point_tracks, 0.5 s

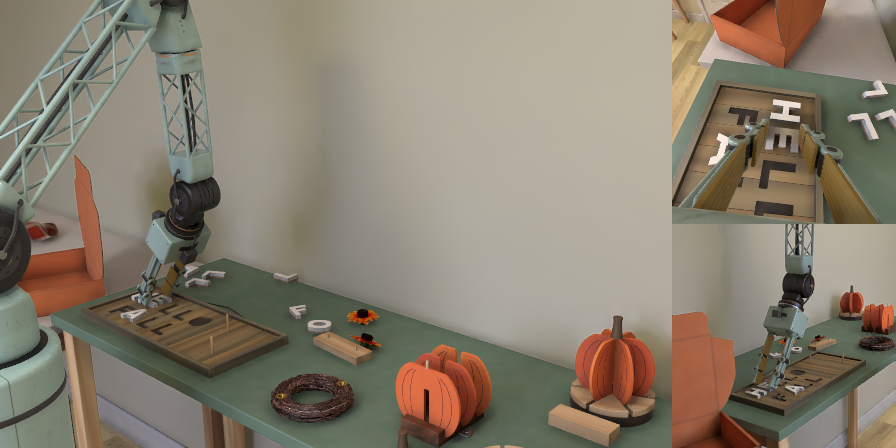R -446 168 2003, -39 68 62, 69 -23 69, 53. Camera 760, -3 -96 -28
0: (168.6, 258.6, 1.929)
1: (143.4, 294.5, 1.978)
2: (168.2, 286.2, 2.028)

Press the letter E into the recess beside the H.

0: (169.0, 263.0, 1.932)
1: (145.7, 298.0, 1.985)
2: (166.8, 290.8, 2.028)
